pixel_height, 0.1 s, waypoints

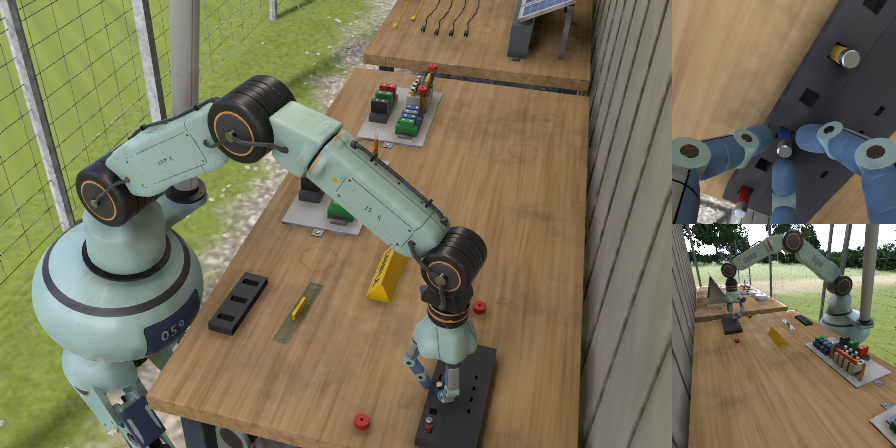R 163 889 761, 1 100 0, 95 -1 -31, 20, tips 0 -18 147, 16 9 147, -16 9 147. Base. Camera 935, 0 60 80, 100 0 0

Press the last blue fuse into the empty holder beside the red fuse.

R438383044500500500501i500500500m500500500 B500500500
